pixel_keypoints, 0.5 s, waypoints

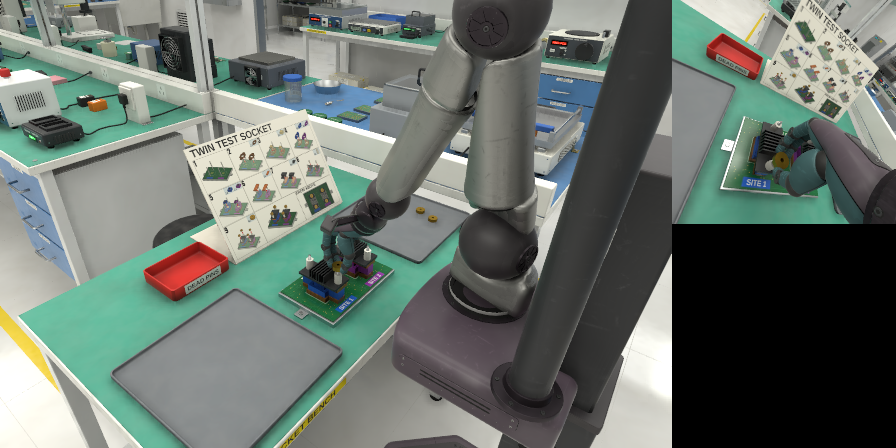R 6 85 940, -3 86 52, -56 -44 70, 19, tips 14 30 123, 23 64 125, 6 64 125, -10 43 56, -22 42 51. Base. Camera 680, 1 -85 -53

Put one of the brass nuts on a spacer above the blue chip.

R504489505504567509500558499t502515496i499492498m500495498r499500500l500500500
